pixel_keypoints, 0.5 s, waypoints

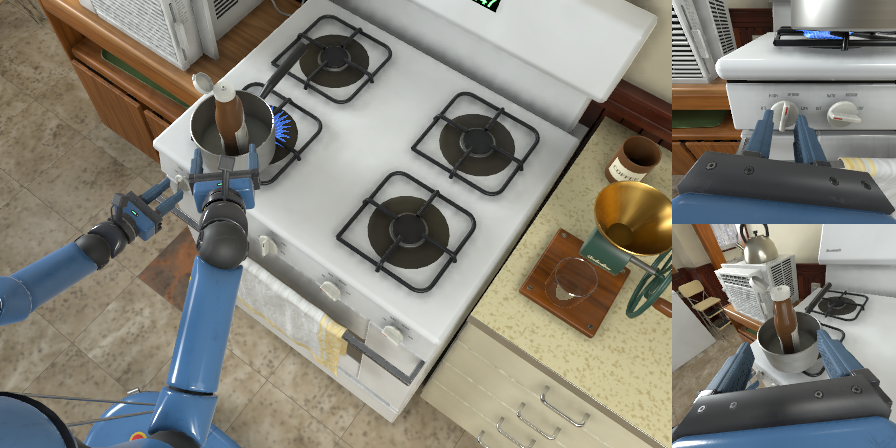R -197 -121 1081, -11 -69 71, 99 -9 6, 86. L -370 -74 1361, 59 -59 55, 76 64 -12, 30. Camera 2029, 2 -46 -89

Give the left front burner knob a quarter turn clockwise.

R388465500360401499419395499 L274521476326482477309461477
